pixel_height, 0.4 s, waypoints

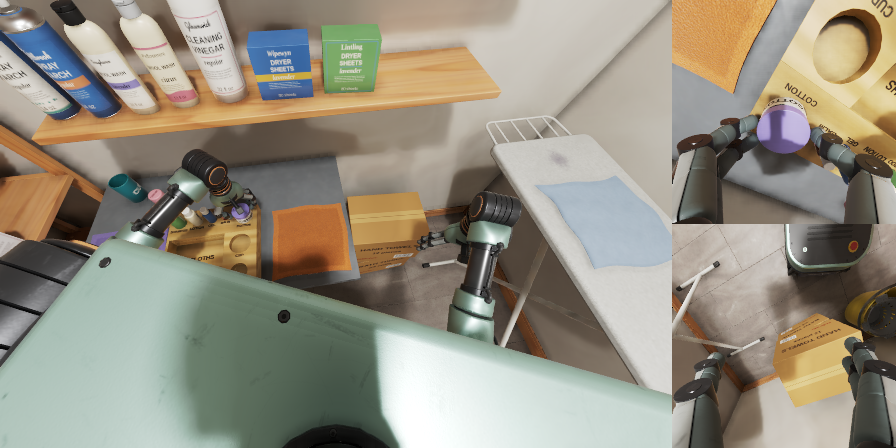R 330 636 240, 0 100 0, -96 0 26, 126, tips 0 -75 146, 12 74 147, -12 74 147. L -318 635 382, -7 99 12, -78 3 -63, 56, tips 0 38 145, 12 -36 146, -12 -35 147. Base. Camera 728, 0 89 46, 100 0 0

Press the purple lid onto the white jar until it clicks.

R444249092i500500500m500500500 L238208097498500499505t500502500i500498500m500497500 B500500500
